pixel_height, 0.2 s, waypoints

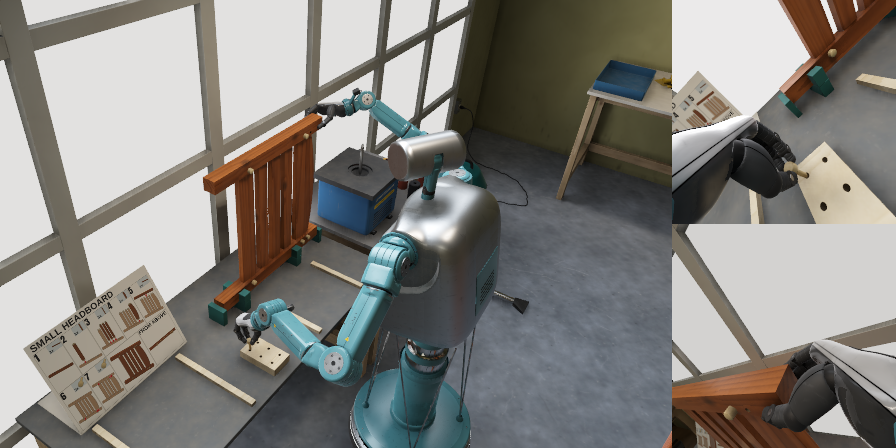R -28 932 1881, -50 34 -80, -85 0 53, 38, tips 16 18 124, 22 71 126, 4 71 125. L -194 1391 1264, 0 100 0, 84 0 -54, 8, tips 13 -34 123, 23 -58 125, 4 -57 124. Base. Camera 1474, 3 59 81, 100 -6 0

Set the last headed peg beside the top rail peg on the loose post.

R312123542501501501485t503538487i498475491m500485494 L252316145500506512492t506478491i497518492m500504498 B500500500
